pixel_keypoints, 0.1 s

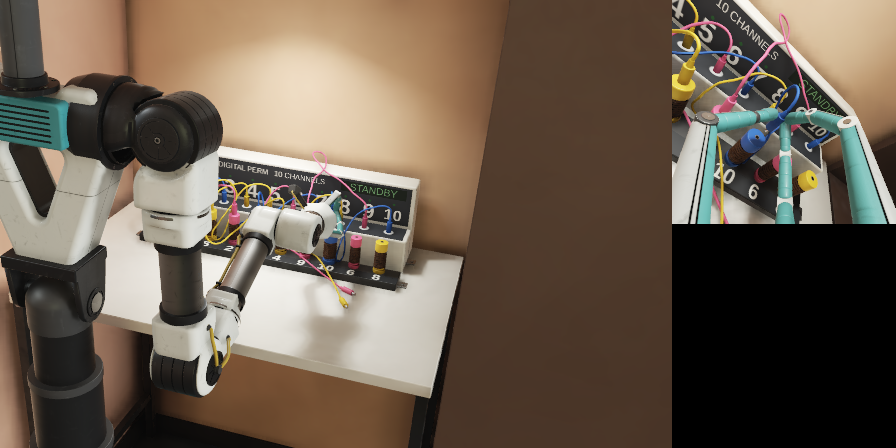R -5 -31 1709, 23 -16 96, 97 -4 -24, 5, tips 0 -15 198, 4 5 196, -4 5 198. Base. Camera 864, 8 -90 -43

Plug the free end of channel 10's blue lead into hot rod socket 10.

R484492503490481504504481503t500518494i483488491m521485489 B500500500
